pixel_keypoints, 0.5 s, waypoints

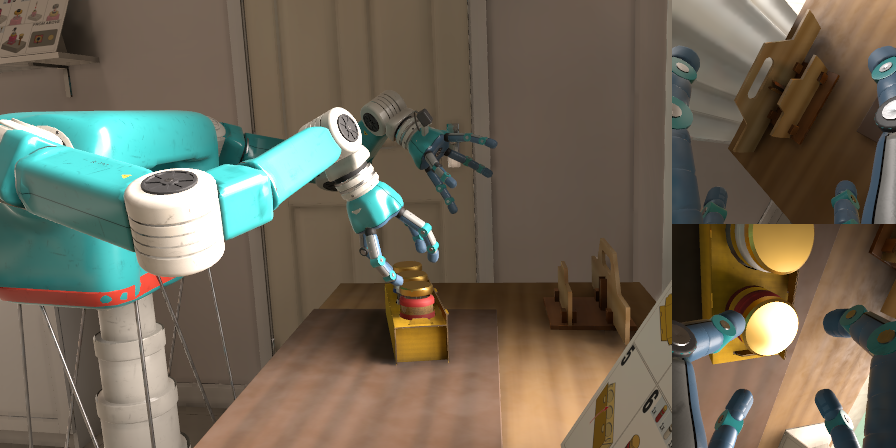R 106 55 923, 54 82 22, 69 -28 -67, 69, tips 0 -41 123, 42 0 124, 0 41 123, -41 0 123. L 239 -83 1124, 69 61 -40, -61 18 -77, 126, tips 0 72 123, 72 0 123, 0 -73 123, -68 0 126. Base. Camera 364, -7 -98 -16

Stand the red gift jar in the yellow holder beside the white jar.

R494417410521540410564517402t500499500i500500500m500500500r500500500 L582373500614437502648422498t500501500i500500500m500500500r495500497 B500500500
